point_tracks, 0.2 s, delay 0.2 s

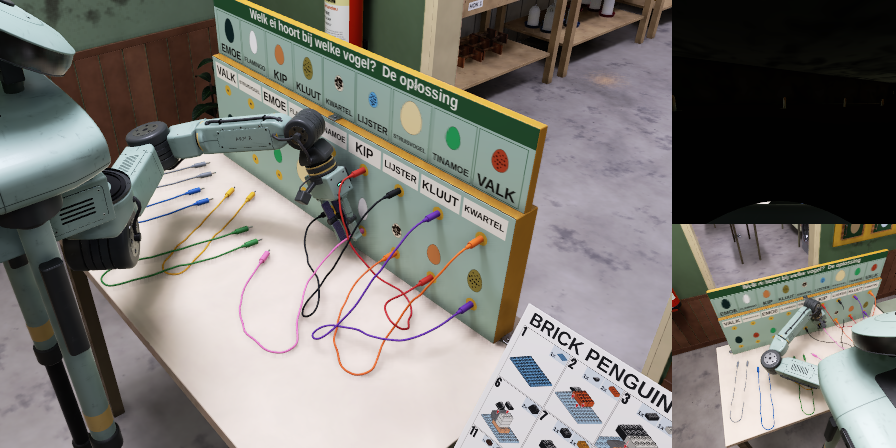R 30 16 1452, 38 85 37, 60 8 -80, 26. Base. Camera 922, 0 -82 -58
0: (327.5, 182.0, 1.408)
1: (342.2, 229.2, 1.471)
2: (355.2, 231.1, 1.434)
base: (0.000, 0.000, 0.000)

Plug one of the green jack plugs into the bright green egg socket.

0: (312.1, 169.6, 1.400)
1: (325.4, 217.3, 1.466)
2: (338.1, 220.0, 1.429)
